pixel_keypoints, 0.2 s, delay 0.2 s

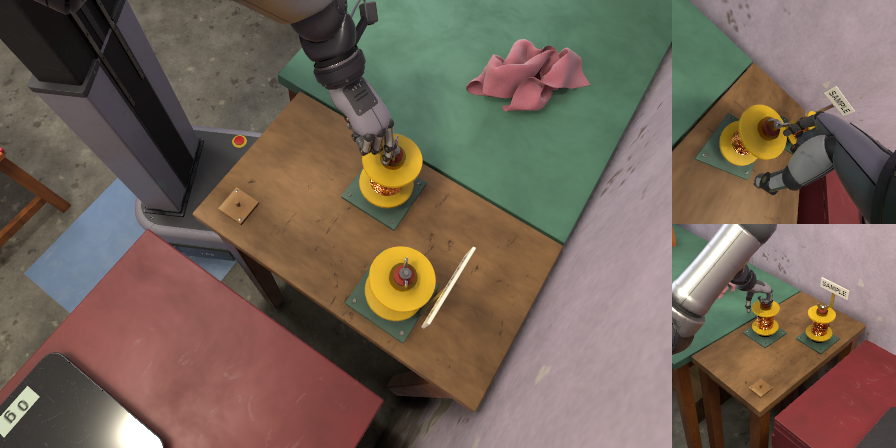R 47 -122 646, -1 36 93, 63 73 -27, 43, tips 13 2 104, 12 79 105, 5 37 62, -8 34 55. Base. Camera 703, 1 -36 -93

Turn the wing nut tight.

R537267520518329515543368518t500501500i500497501m500500500r500500500 B500500500
